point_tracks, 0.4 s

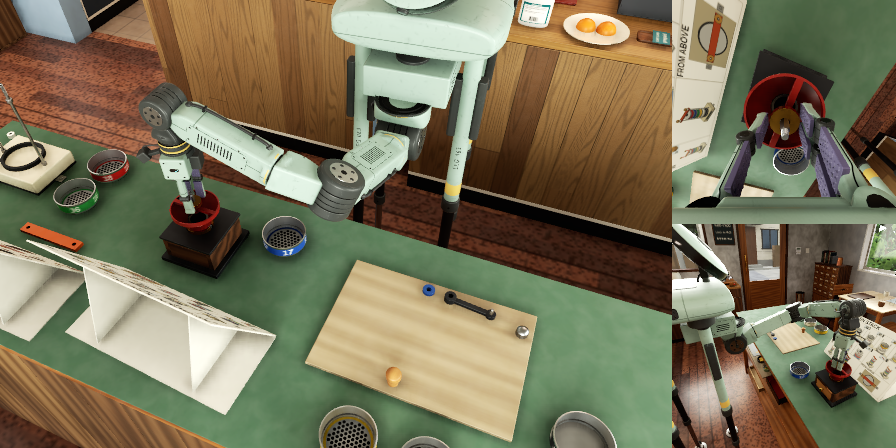R -322 -57 1204, 2 68 74, 4 -74 67, 40. Base. Camera 1812, -2 -68 -74
0: (178.2, 156.1, 1.115)
1: (187.7, 207.0, 1.184)
2: (193.6, 188.0, 1.224)
base: (0.000, 0.000, 0.000)

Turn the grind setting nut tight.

0: (178.5, 156.1, 1.115)
1: (190.8, 208.6, 1.180)
2: (191.2, 186.6, 1.227)
